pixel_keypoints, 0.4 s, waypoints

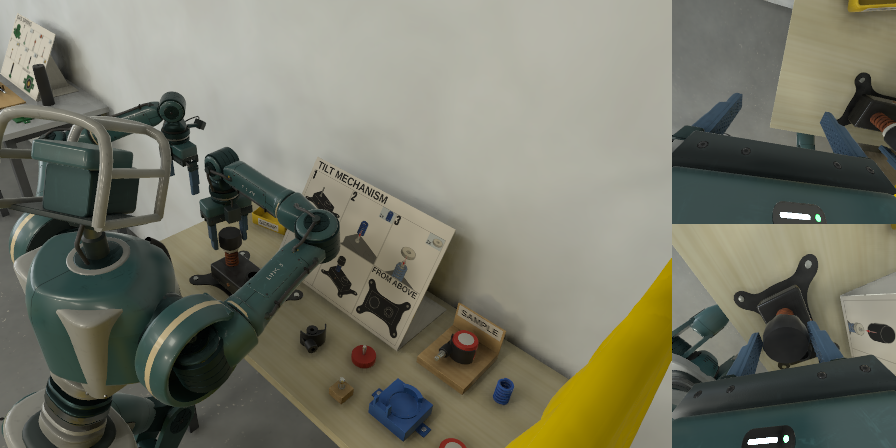R -258 37 1304, -4 81 58, 83 -30 47, 64. L -408 -115 1435, -5 81 58, 70 44 -56, 110. Base. Camera 926, 5 -81 -58

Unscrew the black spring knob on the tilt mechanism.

R389459501377516522409526479 L341373500 B500500500
